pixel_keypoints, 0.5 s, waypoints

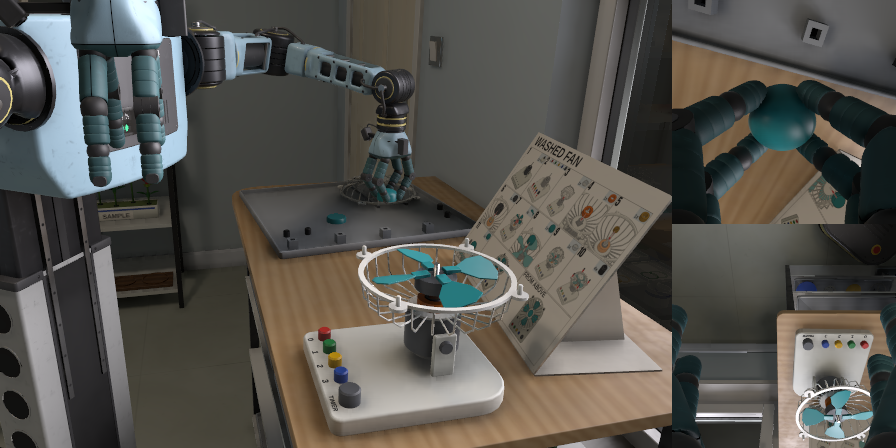R -174 -64 495, -1 94 35, -25 -34 91, 112, tips 19 -66 131, 19 66 131, -19 66 131, -19 -66 131. L 109 -66 1225, -2 94 35, 83 -18 53, 16, tips 19 15 130, 19 -17 130, -19 -17 131, -19 15 130. Base. Camera 483, 1 -94 -34

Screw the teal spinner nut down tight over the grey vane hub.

R280162500291415500301364500i500500500 L621346385620438388614441390t500489495i500516493m500518492r500482492 B500500500
